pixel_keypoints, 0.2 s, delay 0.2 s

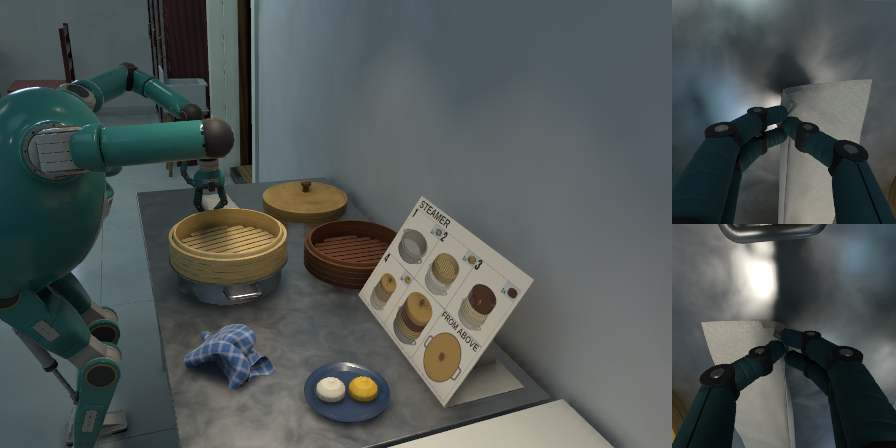R -375 -29 1665, -5 90 43, -94 11 -33, 0, tips 0 -8 145, 12 5 146, -12 7 146. L -486 -146 1912, -6 90 43, 93 -10 35, 0, tips 0 7 144, 12 -5 146, -12 -4 145. Base. Camera 764, 6 -91 -42

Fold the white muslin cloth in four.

R353450498360505499351506497t500525484i500481490m500480490 L339404498345452497339453497t500476486i500518491m500515492 B500500500
